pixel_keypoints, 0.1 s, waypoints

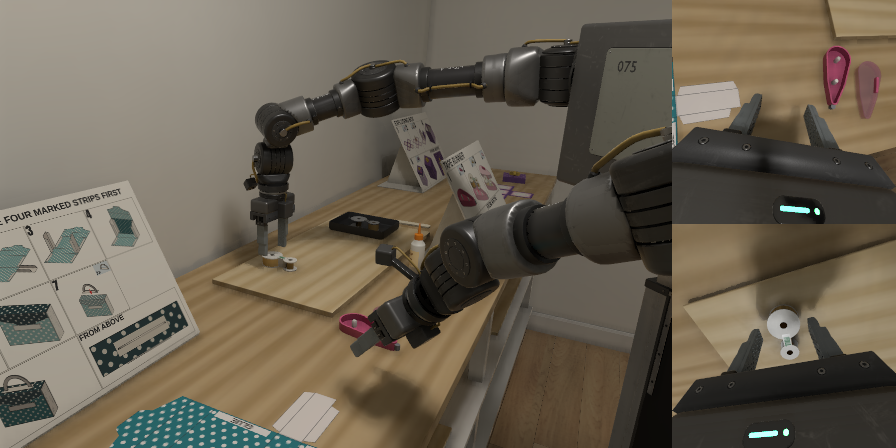R -148 51 1244, -4 95 31, 50 -24 83, 64. L 60 178 814, -47 55 68, 73 -18 66, 60. Base. Camera 491, 4 -95 -30

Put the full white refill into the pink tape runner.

R437463502 L583619502555659501519684501 B500500501
